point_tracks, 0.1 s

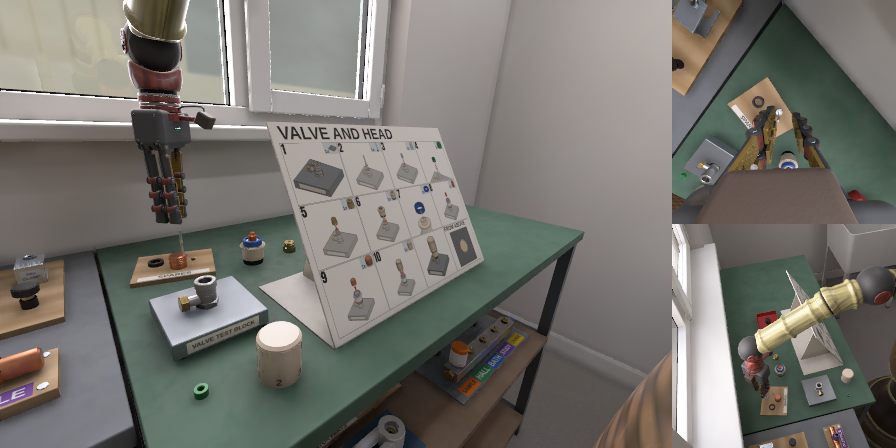R -308 -26 583, -4 95 31, 9 -31 95, 26. Base. Camera 1046, 4 -95 -31
0: (164.4, 144.1, 0.545)
1: (165.6, 212.4, 0.561)
2: (179.8, 206.0, 0.604)
base: (0.000, 0.000, 0.000)

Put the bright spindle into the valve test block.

0: (164.3, 144.6, 0.540)
1: (165.5, 213.5, 0.556)
2: (179.8, 207.0, 0.599)
